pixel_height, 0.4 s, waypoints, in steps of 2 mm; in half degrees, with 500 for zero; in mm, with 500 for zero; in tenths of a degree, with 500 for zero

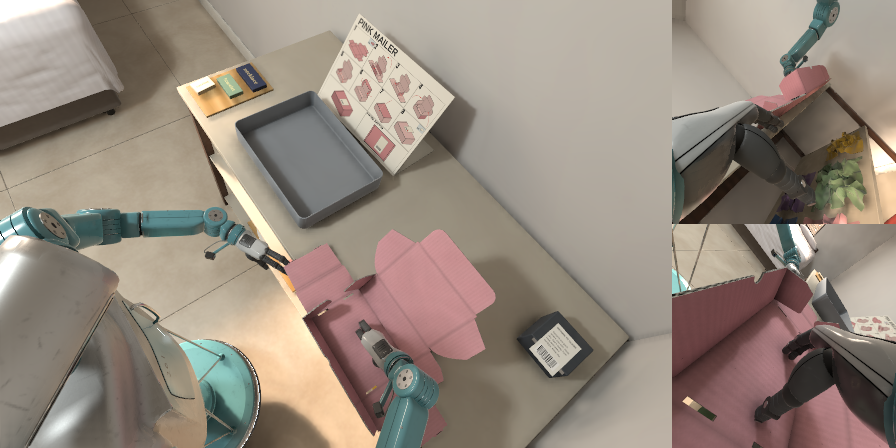R 177 951 132, 11 99 9, -54 -2 84, 89, tips 15 -6 125, 21 98 126, 4 98 126. L -85 1021 363, 62 71 -33, -63 71 33, 96, tips 15 12 123, 21 -105 124, 4 -107 125. Base. Camera 1767, 8 89 45, 100 -9 0

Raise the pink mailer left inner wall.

R370349402498500500485t501509501i500496501m499498500 L278262402504511507500t500496501i500506501m500505500 B500500500
